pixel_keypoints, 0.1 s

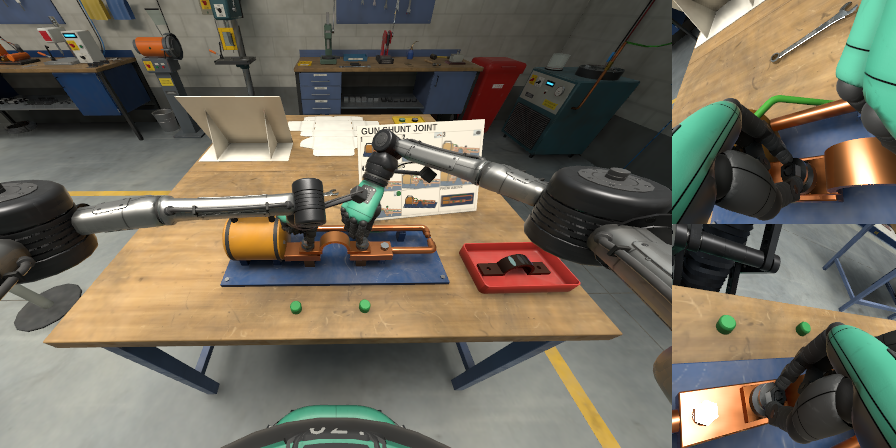R 68 32 561, 0 71 70, -59 57 -57, 4, tips 15 33 124, 15 61 126, 7 44 73, -10 40 65, -22 39 58. L -71 35 560, 0 71 70, 40 64 -65, 4, tips 16 -33 124, 16 -62 125, 6 -43 74, -10 -40 66, -21 -39 59. Base. Head 0 42. Camera 520, 0 -71 -70

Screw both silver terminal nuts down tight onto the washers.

R530461501529516493523519510t502515495i504481493m500500497r500500497l501501497 L465463501469523503471516496t501485495i502517494m500500497r500500497l501500498 B500500500
